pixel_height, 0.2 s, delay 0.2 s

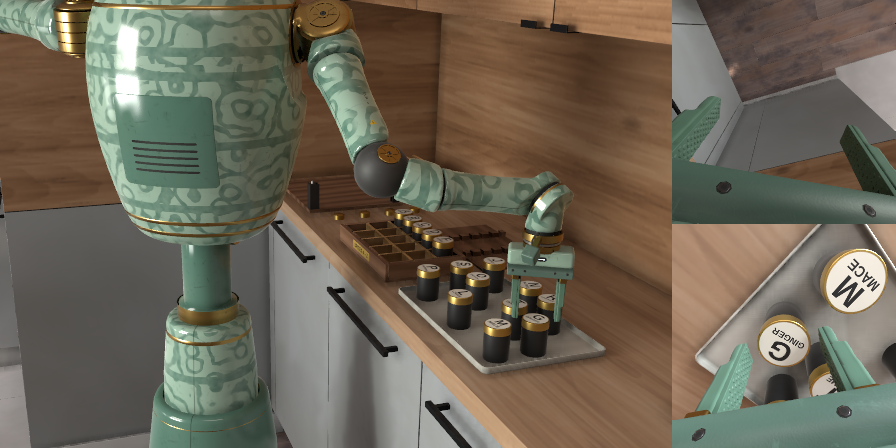R 361 591 1371, 0 100 -1, -98 1 22, 62. L -530 310 2082, 0 100 0, -98 0 20, 110. Base. Camera 674, 0 30 95, 100 -1 0

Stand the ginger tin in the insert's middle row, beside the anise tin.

R534322061500500500500 L120089364 B500500500
